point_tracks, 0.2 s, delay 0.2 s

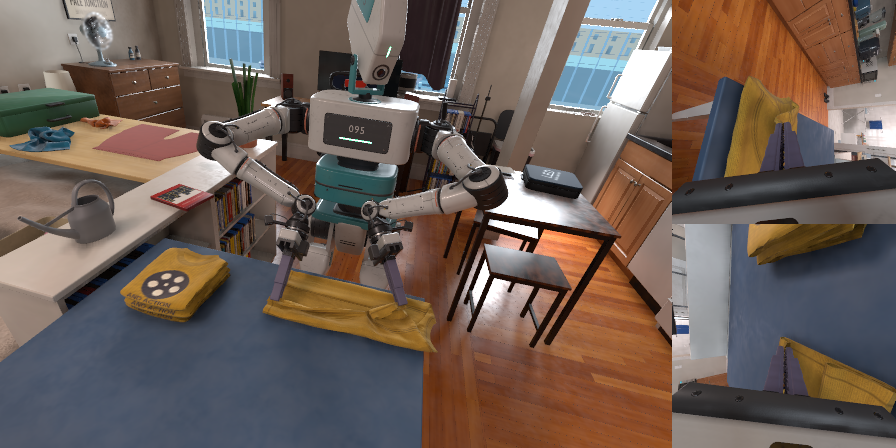R -154 187 854, -24 91 -33, 8 36 93, 3. L 168 199 853, 22 90 -37, 16 -41 -90, 3. Base. Camera 1442, 9 -86 -51
0: (288.8, 251.7, 0.894)
1: (274.3, 294.6, 0.844)
2: (276.6, 296.0, 0.865)
10: (386.7, 256.4, 0.897)
11: (401.4, 299.1, 0.843)
12: (398.4, 300.9, 0.863)
base: (0.000, 0.000, 0.000)

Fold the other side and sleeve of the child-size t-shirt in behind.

0: (289.6, 253.2, 0.904)
1: (275.0, 295.2, 0.849)
2: (276.9, 296.8, 0.868)
10: (386.4, 260.5, 0.918)
11: (400.2, 302.2, 0.859)
12: (397.1, 304.1, 0.877)
